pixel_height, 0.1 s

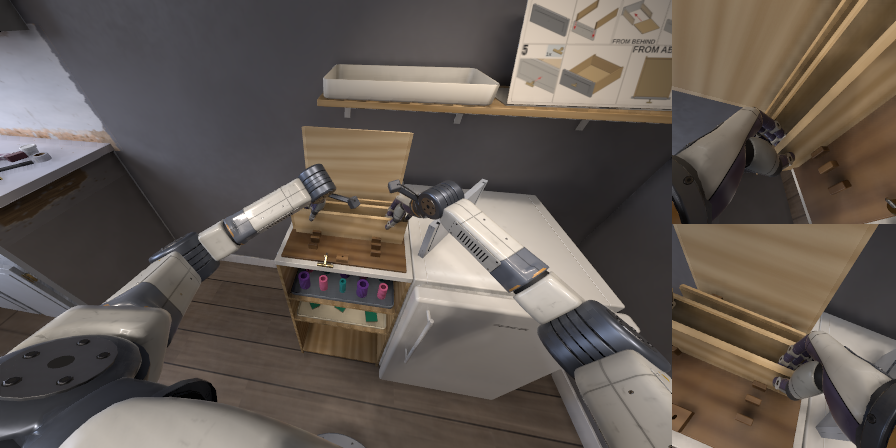R 164 483 526, -37 93 6, 16 0 99, 6, tips 15 34 125, 21 55 125, 4 56 125, -13 56 122, -28 55 110. L -75 484 564, -32 95 5, -17 0 -99, 7, tips 15 -35 124, 21 -57 126, 4 -57 125, -12 -57 122, -27 -54 109. Base. Head 22 43. Camera 576, 0 68 73, 100 0 0

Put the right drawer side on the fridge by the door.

R389216116500501500494t504530487i499486494m501492496r501496498l501497499 L311208115500500500493t503473488i499515493m501509496r501503499l500502499 B500500500
